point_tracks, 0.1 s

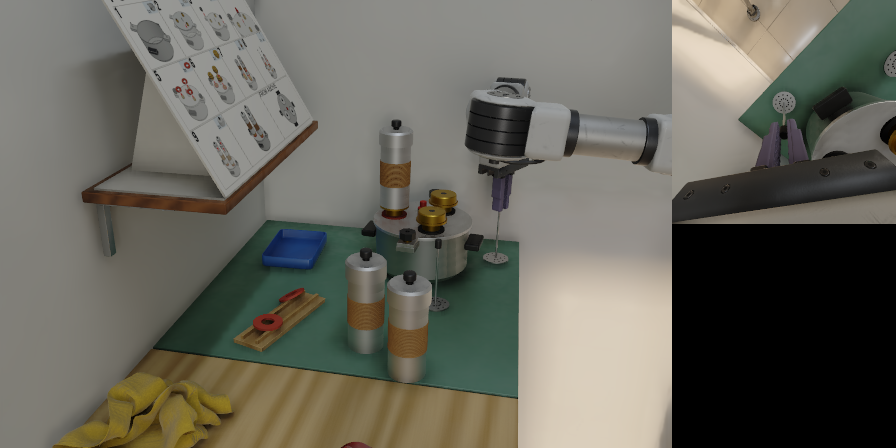R 336 -41 1410, 1 92 39, -72 28 -64, 11. Base. Camera 633, -1 -92 -38
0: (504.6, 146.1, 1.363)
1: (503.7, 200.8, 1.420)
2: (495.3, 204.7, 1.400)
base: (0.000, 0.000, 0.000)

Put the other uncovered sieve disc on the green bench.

0: (504.5, 148.1, 1.365)
1: (502.1, 203.3, 1.418)
2: (496.6, 205.8, 1.405)
